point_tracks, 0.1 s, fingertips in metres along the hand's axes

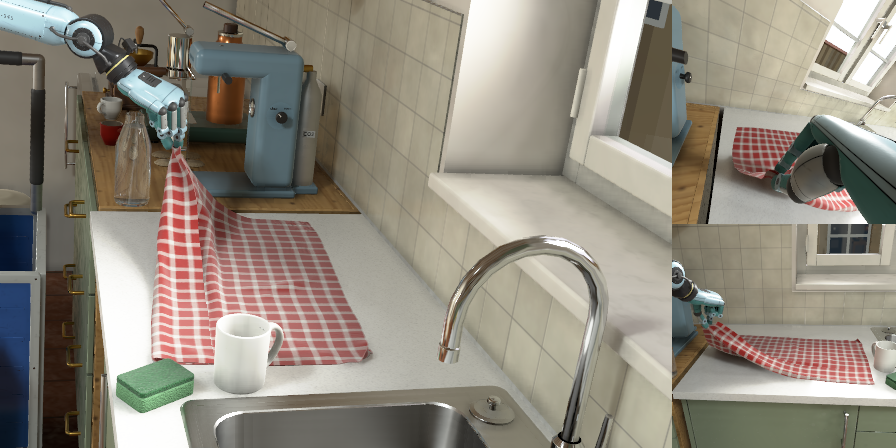R -328 -168 1899, 11 86 50, 95 6 -31, 0, tips 18 44 149, 21 62 150, 8 54 74, -12 51 67, -26 50 61. Camera 711, 11 -93 -34
0: (161.1, 85.2, 1.838)
1: (168.6, 140.1, 1.902)
2: (177.5, 140.5, 1.896)
3 thumb: (0.018, 0.044, 0.149)
4 index: (0.021, 0.062, 0.150)
5 middle: (0.008, 0.054, 0.074)
6 ring: (-0.012, 0.051, 0.067)
7 little: (-0.026, 0.050, 0.061)

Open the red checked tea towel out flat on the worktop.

0: (134.3, 91.5, 1.845)
1: (146.9, 145.6, 1.909)
2: (154.5, 146.2, 1.899)
3 thumb: (0.019, 0.059, 0.144)
4 index: (0.022, 0.048, 0.144)
5 middle: (0.008, 0.053, 0.075)
6 ring: (-0.012, 0.051, 0.066)
7 little: (-0.025, 0.049, 0.061)
